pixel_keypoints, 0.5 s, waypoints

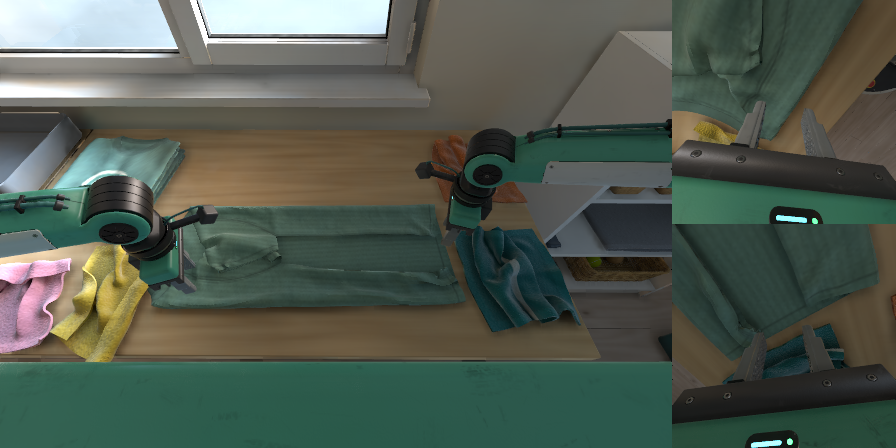R 245 16 621, 1 58 82, 31 -78 55, 42. L -286 101 550, 0 57 82, 31 78 -54, 42. Base. Head 0 54. Camera 1357, 0 -58 -81

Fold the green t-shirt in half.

R632444469607519474614486473 L317510495352582497348543495 B500500500
